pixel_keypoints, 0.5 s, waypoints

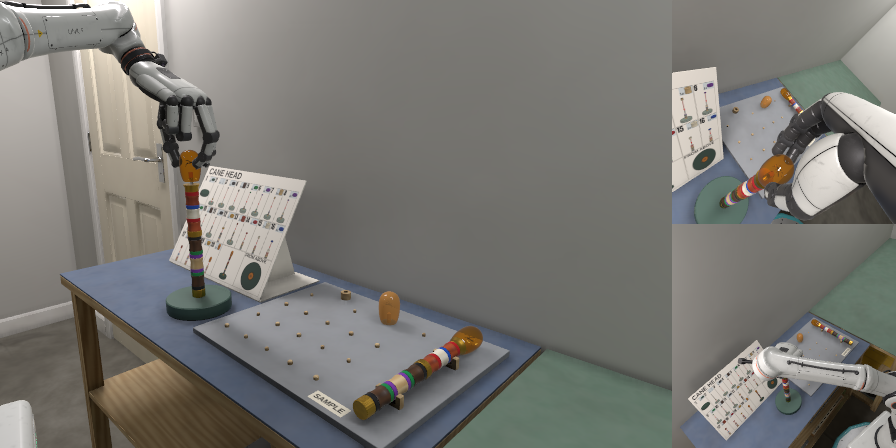R -301 -136 964, 3 97 25, 94 6 -34, 37, tips 20 36 177, 34 95 178, 9 94 179, -14 61 80, -31 59 72. Base. Camera 429, 0 -97 -24

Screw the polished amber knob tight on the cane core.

R348310499337401488371400512t501495500i500507500m500508500r500496510l501497508 B500500500
